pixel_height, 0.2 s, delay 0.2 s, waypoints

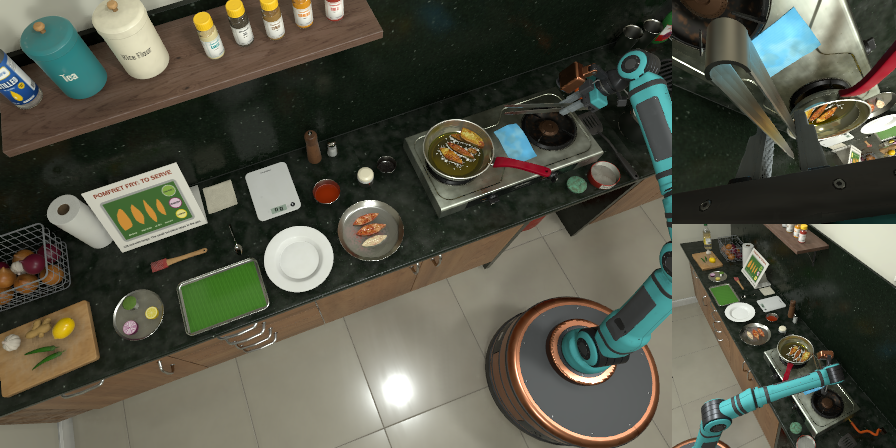R 668 1185 894, -55 83 5, -11 -2 -99, 21. Base. Camera 1498, -5 92 39, 100 6 0

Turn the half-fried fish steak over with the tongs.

R536117324497528484509 B500499500
